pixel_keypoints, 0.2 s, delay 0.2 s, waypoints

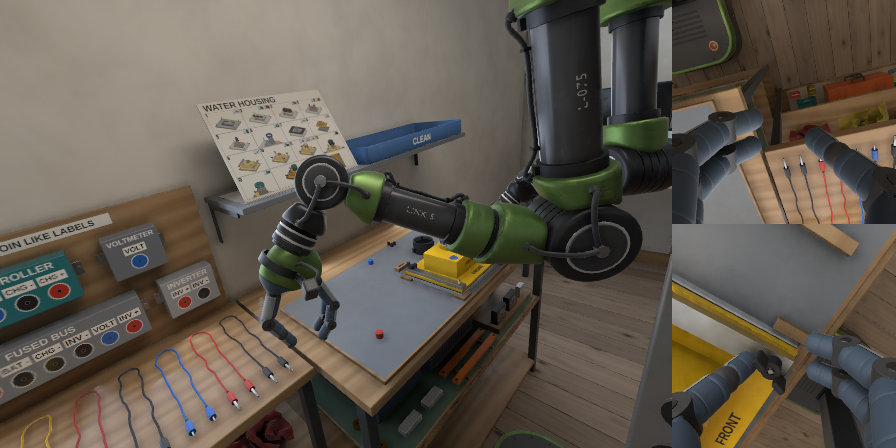R 542 72 1058, 6 93 36, 97 3 -25, 36, tips 0 -29 146, 12 24 147, -12 24 146. L -48 170 498, 15 93 34, -91 26 -31, 32, tips 0 25 145, 12 -24 147, -12 -24 147. Base. Camera 586, -16 -92 -35

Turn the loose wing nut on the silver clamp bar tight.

R668479501656529500670530503t500511497i500501499m500500500 L454558501453668501484651500t500500500i500500500m500500500 B500500500
